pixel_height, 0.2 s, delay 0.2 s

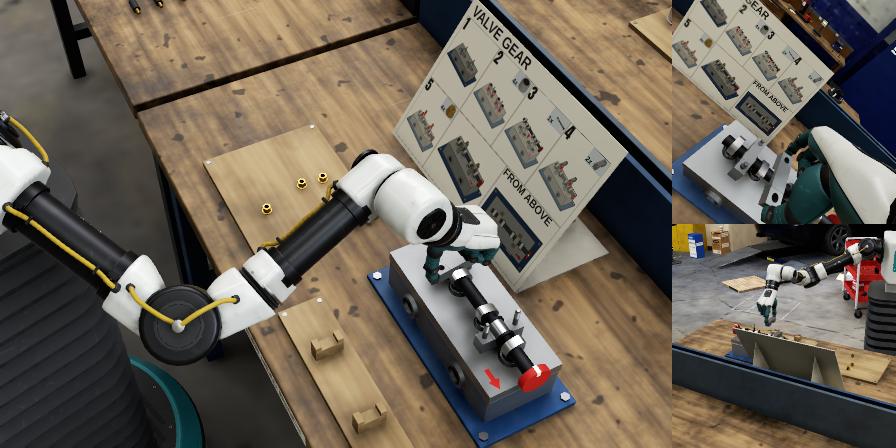R 175 1020 792, 0 100 0, 84 0 55, 46, tips 15 5 125, 15 87 125, 6 45 63, -10 43 56, -22 41 51. Base. Camera 1197, 0 76 64, 100 0 0

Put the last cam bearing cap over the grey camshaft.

R502299172499512500485t501514500i501487500m500500500r500499500l500500500 B500500500
